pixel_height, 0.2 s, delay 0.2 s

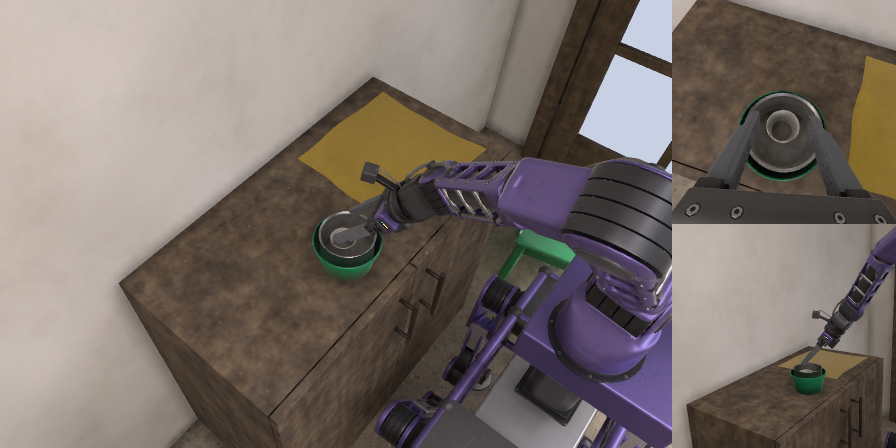R 21 844 628, -58 76 29, 44 0 90, 56. Camera 964, 0 80 60, 100 0 0

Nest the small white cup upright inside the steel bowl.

R365208181500500500512
